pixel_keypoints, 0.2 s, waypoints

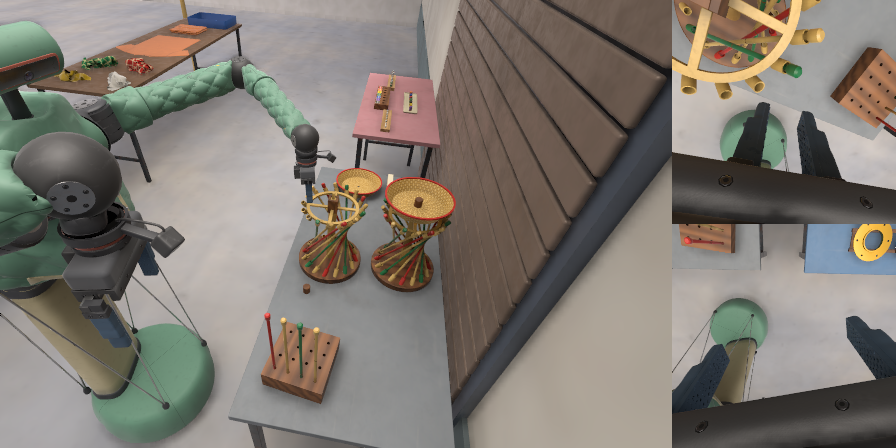R -282 108 494, -6 75 66, 8 66 -75, 110. L -92 -94 1216, 3 85 53, 8 53 -85, 28. Base. Camera 1868, 5 -75 -66

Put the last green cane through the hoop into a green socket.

R269522500315562500283676500 L472416455474473453473461462 B500500500
